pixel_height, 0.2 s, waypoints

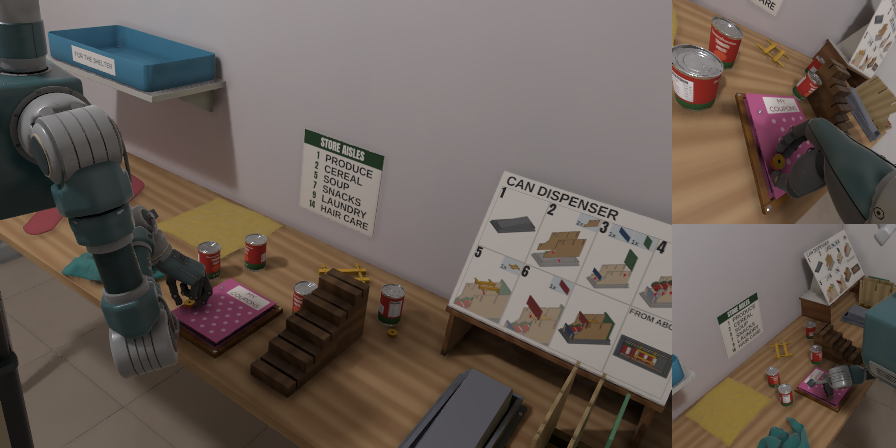R -259 811 1089, -1 100 0, 99 1 13, 27, tips 14 27 124, 24 69 125, 7 68 126, -10 41 61, -22 40 55. Base. Camera 861, 5 47 88, 100 -10 0

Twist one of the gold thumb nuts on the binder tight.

R188299050500458500501t501499500i500499500m500500500r500499503l500500501
